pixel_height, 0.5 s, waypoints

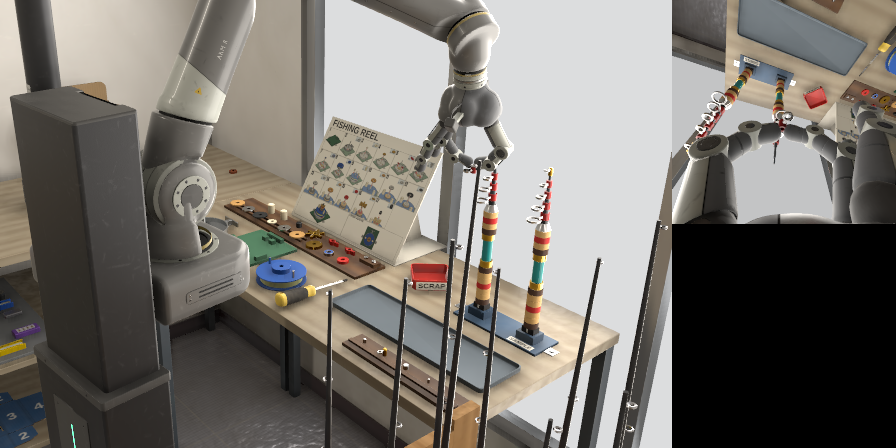R 271 486 1430, 14 97 22, -83 0 55, 3, tips 0 -16 158, 30 98 175, 0 10 160, -30 98 176. Base. Camera 856, 1 39 92, 100 -1 0

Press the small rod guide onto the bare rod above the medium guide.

R494142397500500500497t500506497i500500500m500491495r500500500 B500500500
